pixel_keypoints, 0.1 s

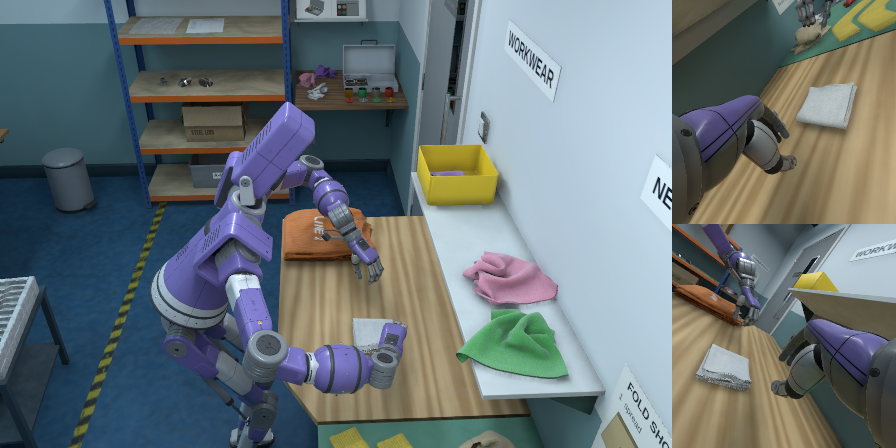R 156 333 1654, 17 38 91, 25 -91 33, 34, tips 15 23 124, 21 71 125, 4 71 125, -13 71 122. L 98 180 1968, 6 86 50, -75 -29 59, 30, tips 15 -24 124, 21 -69 125, 4 -70 125, -13 -70 122. Base. Camera 2141, 1 -83 -56

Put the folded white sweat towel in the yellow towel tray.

R550662500552691499556659501t500500500i500501500m501500501r500499500 L530535492527575495543581494t500500500
